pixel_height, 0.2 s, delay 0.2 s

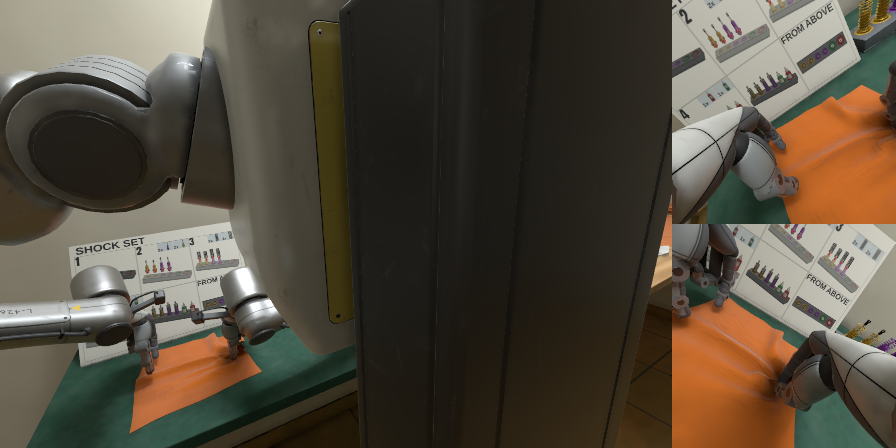R -272 468 623, -8 100 -5, -42 1 91, 0, tips 18 45 132, 18 60 134, 7 49 68, -11 47 60. L -442 446 585, 14 99 -8, 41 -13 -90, 29, tips 14 -21 134, 16 -84 136, 7 -47 80, -11 -43 71. Base. Camera 482, -1 25 97, 100 6 0

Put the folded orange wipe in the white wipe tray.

R233352012500500500500t502521491i504480490m500499501r500500500 L150363038508500504498t500500500i500503500m500500499r500500500 B500500500
